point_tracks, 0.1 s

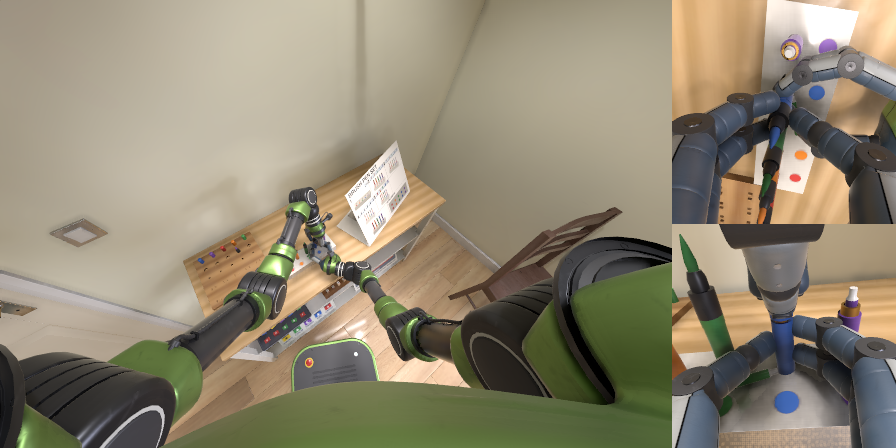R -88 92 980, -59 -62 52, 81 -50 32, 8, tips 0 -13 145, 12 12 146, -12 12 145. L -88 66 943, -9 46 89, 62 72 -31, 7, tips 0 12 144, 12 -12 146, -12 -12 146. Base. Camera 939, 0 -54 -84
0: (330.7, 263.6, 0.917)
1: (312.2, 245.7, 0.976)
2: (317.5, 242.3, 0.984)
3: (0.000, -0.013, 0.145)
4: (0.012, 0.012, 0.146)
5: (-0.012, 0.012, 0.145)
10: (314.2, 226.0, 0.837)
11: (316.0, 241.0, 0.939)
12: (312.2, 236.3, 0.947)
13: (0.000, 0.012, 0.144)
14: (0.012, -0.012, 0.146)
15: (-0.012, -0.012, 0.146)
base: (0.000, 0.000, 0.000)

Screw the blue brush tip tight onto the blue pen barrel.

0: (330.6, 263.6, 0.917)
1: (312.9, 245.3, 0.977)
2: (316.7, 242.9, 0.983)
3: (0.000, 0.009, 0.134)
4: (0.012, -0.008, 0.136)
5: (-0.012, -0.006, 0.137)
10: (314.4, 225.2, 0.838)
11: (316.6, 240.8, 0.939)
12: (311.2, 235.8, 0.947)
13: (0.000, 0.015, 0.144)
14: (0.012, -0.015, 0.146)
15: (-0.012, -0.015, 0.146)
